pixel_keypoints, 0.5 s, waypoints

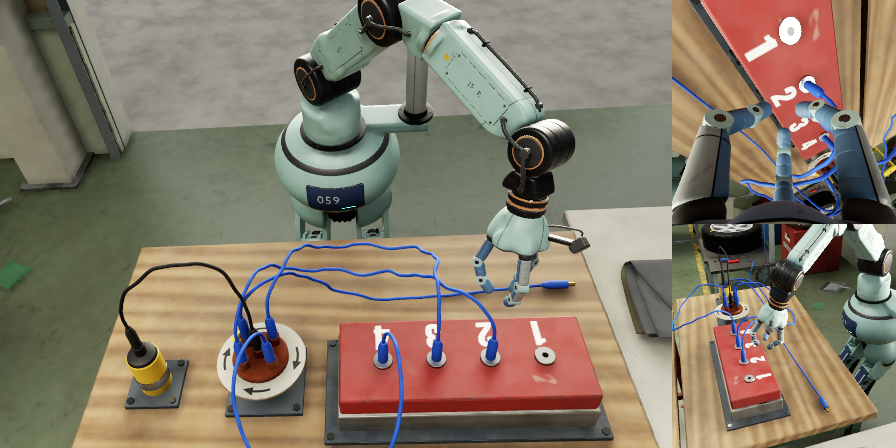R 279 109 965, -7 88 48, -82 22 -53, 32, tips 0 -24 147, 21 12 146, -21 12 146. Base. Camera 960, -7 -72 -69

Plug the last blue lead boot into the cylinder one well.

R670468604698539584671559610t500500500i501500500m499500500 B500500500
